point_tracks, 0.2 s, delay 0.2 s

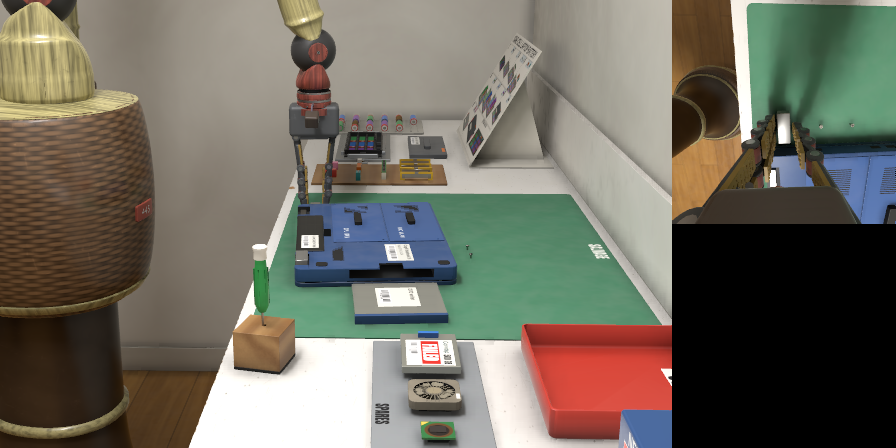R -39 -50 1874, 1 96 28, 100 -1 1, 25. Base. Camera 511, -1 -96 -28
0: (313.5, 134.4, 1.840)
1: (302.4, 196.8, 1.873)
2: (326.1, 196.6, 1.874)
base: (0.000, 0.000, 0.000)

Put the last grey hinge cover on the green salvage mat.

0: (313.4, 127.9, 1.837)
1: (302.3, 190.6, 1.871)
2: (326.1, 190.3, 1.871)
